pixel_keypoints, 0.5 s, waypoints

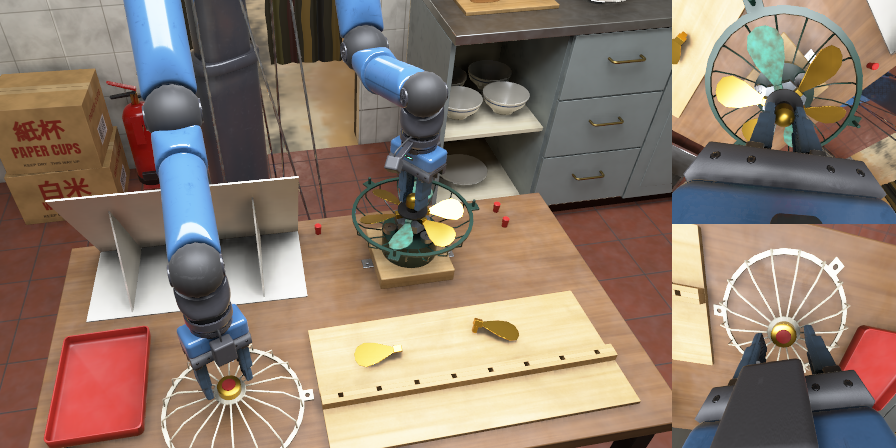R -173 245 959, 8 82 57, -85 35 -38, 56. L 148 -49 1160, 1 75 67, -69 -48 54, 27. Base. Camera 901, -1 -75 -67

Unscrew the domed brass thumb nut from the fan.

R376647501412714500368745500 L581382500560461488592460512 B500500500
